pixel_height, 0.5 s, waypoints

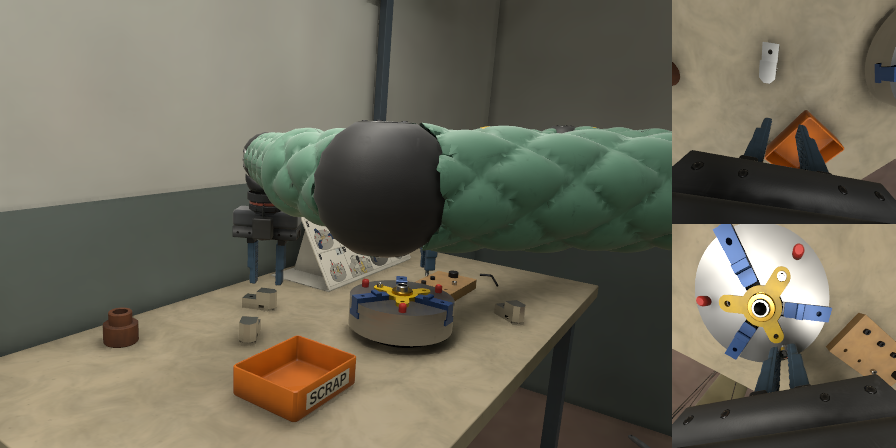R 204 308 1104, 0 100 0, -23 0 97, 12. L -109 301 941, 0 100 0, 99 0 -11, 35. Base. Camera 451, 1 21 98, 100 -5 0

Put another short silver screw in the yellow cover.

R425269131500487500489 L266275150 B500500500
